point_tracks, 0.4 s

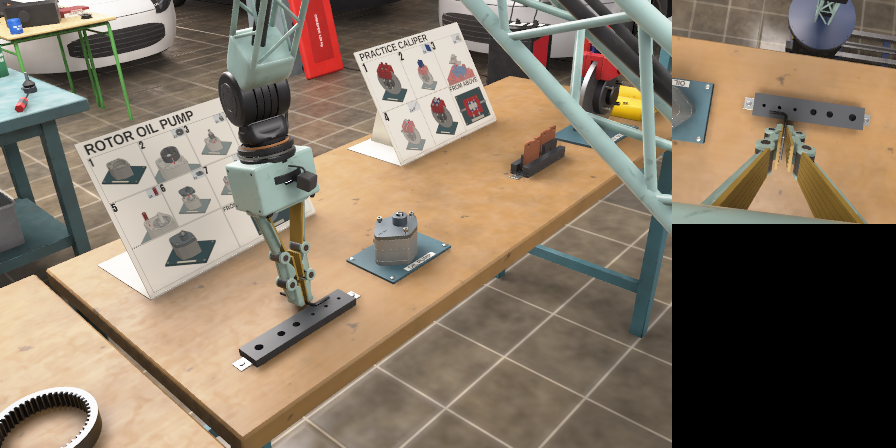R -64 113 1095, 18 92 35, -71 37 -60, 6. Base. Camera 644, -6 -88 -47
0: (282.9, 224.6, 1.053)
1: (303.0, 286.1, 1.102)
2: (291.8, 292.5, 1.087)
base: (0.000, 0.000, 0.000)

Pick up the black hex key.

0: (283.9, 227.9, 1.055)
1: (304.9, 288.5, 1.106)
2: (291.8, 296.1, 1.088)
